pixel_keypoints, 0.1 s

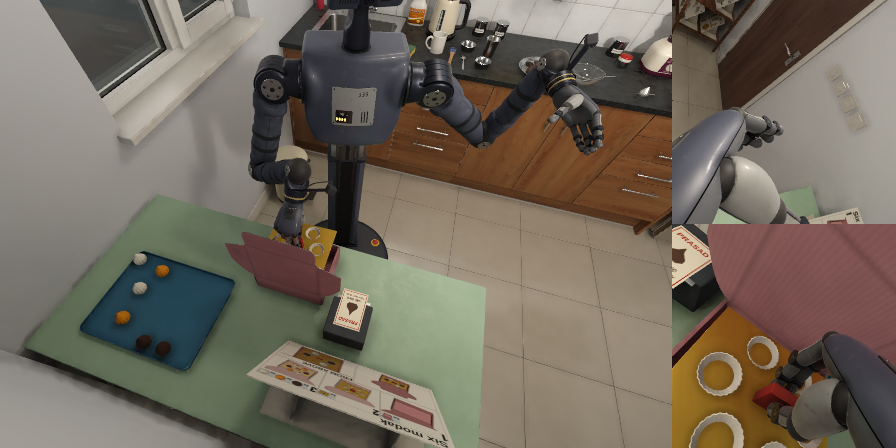R -120 51 987, -1 58 82, -28 78 -55, 8, tips 15 35 124, 23 58 125, 6 58 125, -10 42 56, -22 42 51. L 558 -215 749, -51 78 -36, -84 -53 5, 96, tips 15 12 123, 21 -106 124, 4 -106 125, -13 -107 122, -28 -104 102. Base. Camera 970, 2 -59 -81

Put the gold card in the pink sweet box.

R458502494463531491461539496t501515495i499492497m500493497r500499501l500500500 L748313500714342500758381500
